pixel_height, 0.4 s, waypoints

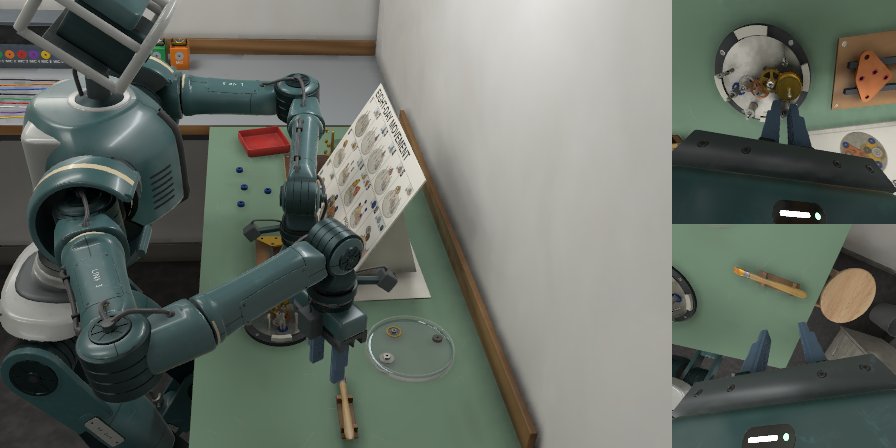R 28 794 840, 0 100 0, 60 0 -80, 40. L -24 892 1121, 0 100 0, 25 0 97, 11. Base. Camera 935, 3 55 84, 100 -5 0

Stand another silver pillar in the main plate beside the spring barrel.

R326362142 L296297035500500499489 B500500500
